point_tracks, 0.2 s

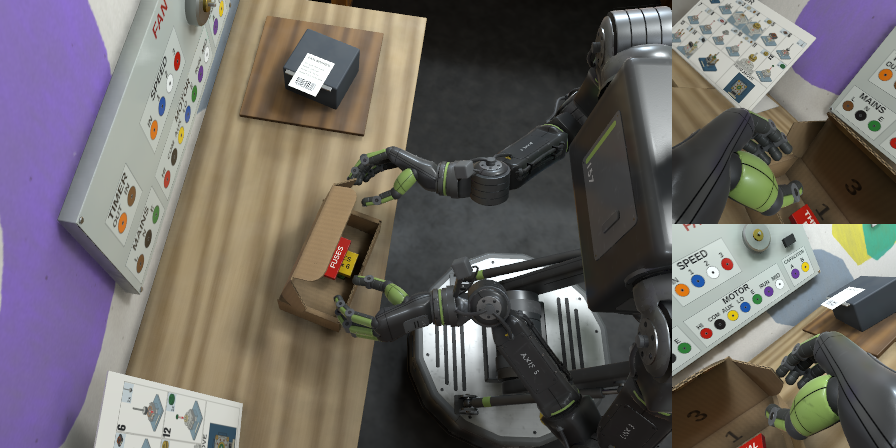R 46 -62 1182, -84 51 19, -46 -85 26, 32, tips 15 24 124, 21 72 126, 4 70 125, -13 71 121, -28 73 109. L 24 113 1100, -76 -38 53, 62 -68 39, 32, tips 15 -23 124, 21 -70 125, 4 -71 125, -12 -71 121, -27 -73 109. Base. Camera 1973, 1 -39 -92
0: (419.2, 152.4, 1.160)
1: (368.0, 200.7, 1.176)
2: (354.1, 176.1, 1.189)
3: (0.015, 0.024, 0.124)
4: (0.021, 0.072, 0.126)
5: (0.004, 0.070, 0.125)
6: (-0.013, 0.071, 0.121)
7: (-0.028, 0.073, 0.109)
10: (409.0, 324.6, 1.036)
11: (359.3, 280.1, 1.110)
12: (340.1, 303.0, 1.090)
13: (0.015, -0.023, 0.124)
14: (0.021, -0.070, 0.125)
15: (0.004, -0.071, 0.125)
16: (-0.012, -0.071, 0.121)
17: (-0.027, -0.073, 0.109)
base: (0.000, 0.000, 0.000)

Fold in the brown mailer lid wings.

0: (419.4, 128.1, 1.153)
1: (375.3, 183.6, 1.174)
2: (358.5, 161.2, 1.189)
3: (0.015, 0.023, 0.124)
4: (0.021, 0.071, 0.126)
7: (-0.027, 0.072, 0.109)
10: (400.3, 342.6, 1.013)
11: (358.5, 292.0, 1.094)
12: (335.6, 312.8, 1.076)
14: (0.021, -0.071, 0.125)
